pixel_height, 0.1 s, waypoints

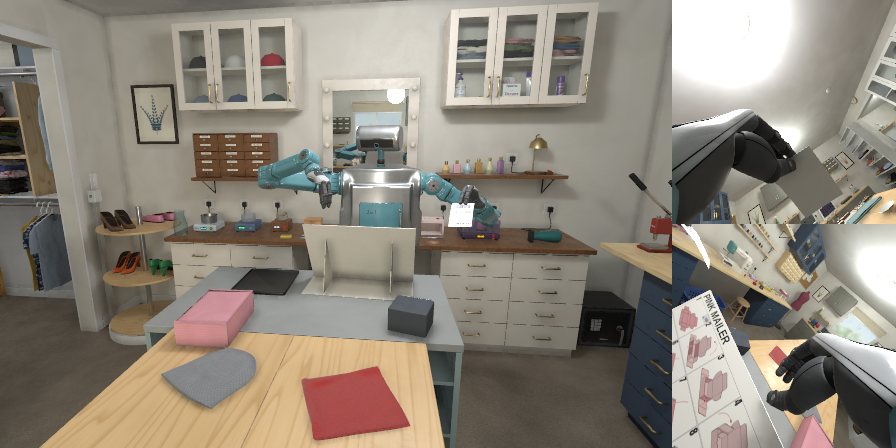R -42 247 1403, 9 97 -25, 34 -26 -90, 24, tips 15 27 125, 21 66 125, 4 66 125. L 453 234 1343, -55 25 -79, 17 97 18, 0, tips 14 -40 123, 21 -50 125, 3 -50 125. Base. Camera 585, 0 22 97, 100 1 0

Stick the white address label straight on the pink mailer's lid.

R324204338501501499499t500500500i500500500m500500500 L462202351500500500500t501484494i499510496m501506497 B500500500
